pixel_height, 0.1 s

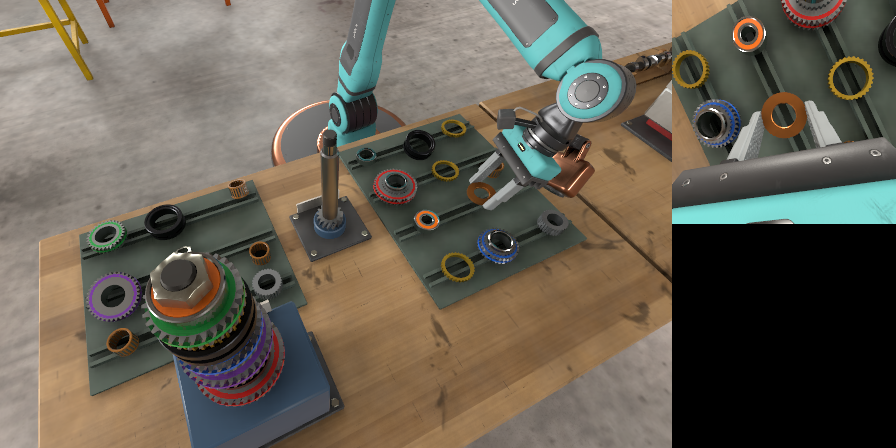R 287 514 440, -44 89 -9, -20 0 98, 52. Camera 559, 1 82 58, 100 -1 0

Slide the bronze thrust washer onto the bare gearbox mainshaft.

R476172103499513501490
